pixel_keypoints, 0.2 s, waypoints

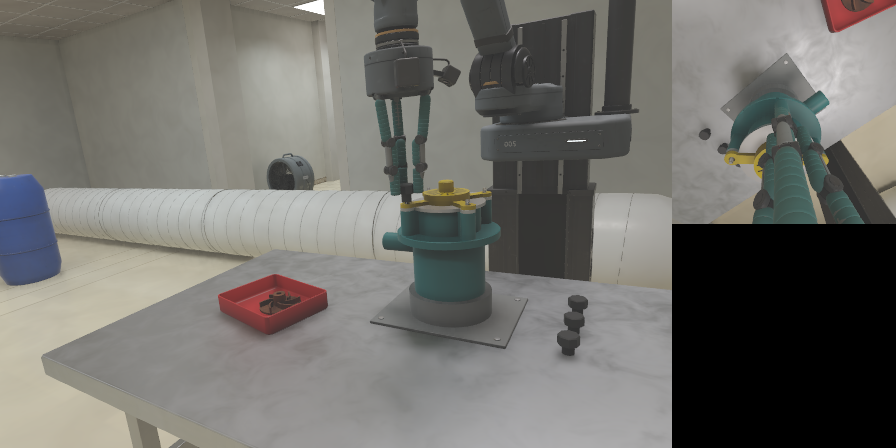R 109 -62 695, 10 97 23, -88 -3 47, 25. Camera 1104, -9 -97 -23

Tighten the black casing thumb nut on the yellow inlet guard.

R563322500577441494561438507
